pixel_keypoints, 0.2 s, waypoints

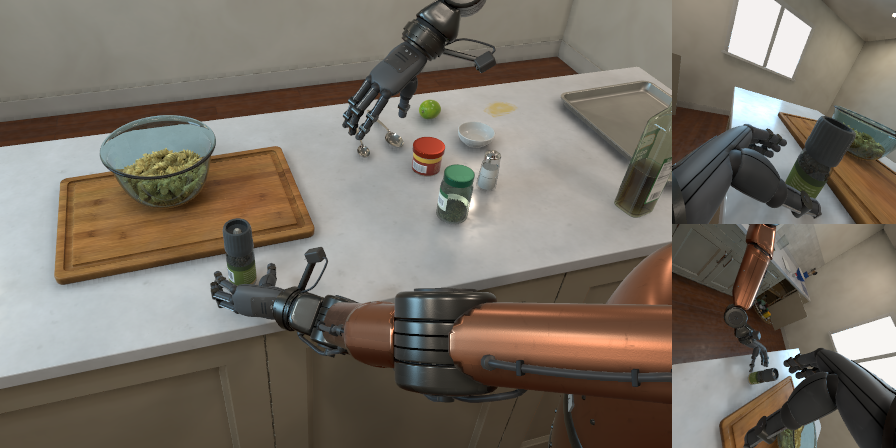R 68 -153 891, -22 66 72, -72 39 -57, 81, tips 13 -10 103, 18 89 104, 3 90 105, -11 90 102. L -149 81 975, -28 -36 89, 96 -18 23, 75, tips 13 5 104, 18 -82 106, 3 -83 105, -10 -84 102. Camera 765, 2 -75 -66

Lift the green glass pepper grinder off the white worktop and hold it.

R568243500 L417610521431553519380569521t500495500i500504500m500505500r500505500
